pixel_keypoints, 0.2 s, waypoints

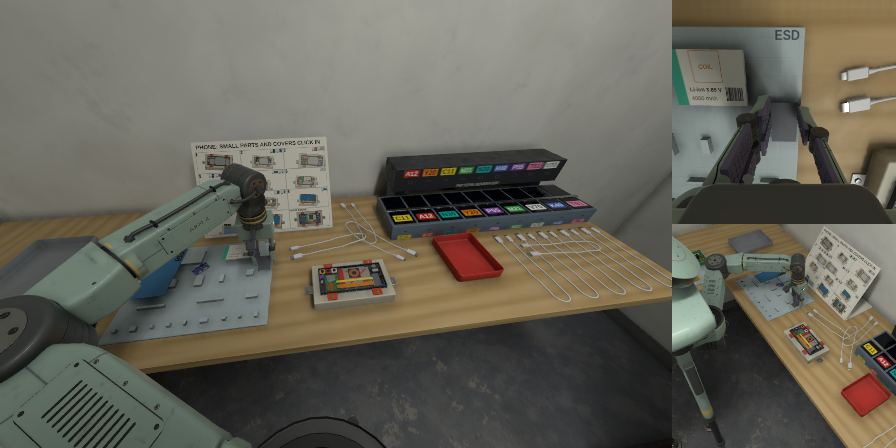R -204 88 672, -4 71 70, 99 -7 13, 31. Base. Camera 518, 0 -79 -62

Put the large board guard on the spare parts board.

R419501504420547504436544503
